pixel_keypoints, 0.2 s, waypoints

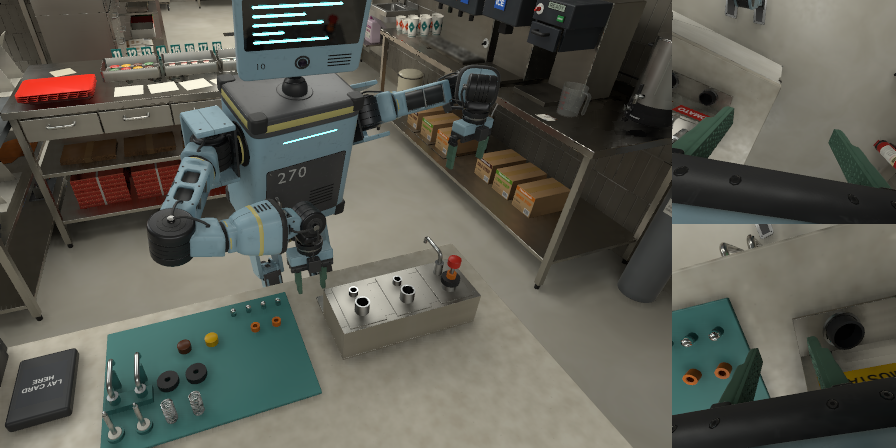R -66 164 1171, 1 84 54, 94 -19 28, 53. L 374 -188 1273, -2 80 60, 84 -31 44, 110. Base. Camera 906, 2 -80 -60

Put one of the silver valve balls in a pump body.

R454538490443596494469587494 L636344500 B500500500
